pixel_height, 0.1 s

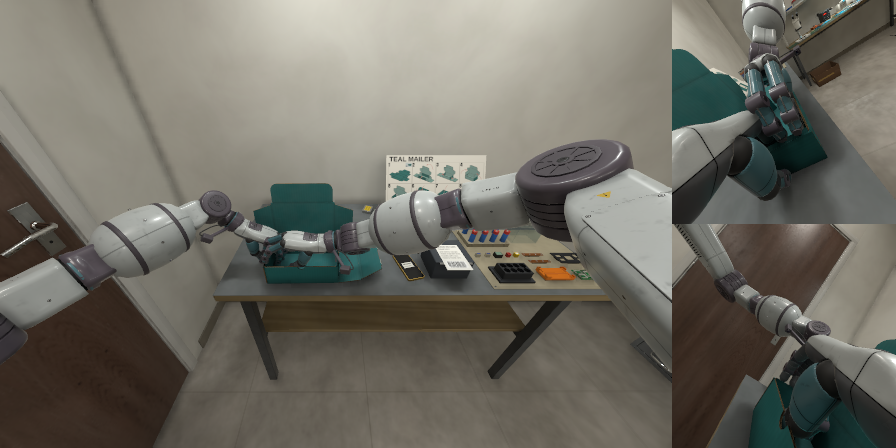R -180 490 501, -67 74 3, -74 -67 3, 50, tips 22 22 153, 30 93 155, 6 93 155. L -220 536 555, 9 100 1, -99 9 -14, 4, tips 20 -50 151, 26 -72 153, 6 -75 153. Base. Head 0 34. Camera 559, 0 57 82, 100 0 0

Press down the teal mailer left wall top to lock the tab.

R277265059500500500499t500500500i500500500m500499500 L270261023500500500496t503480492i502522490m501508497 B500500500 E499500
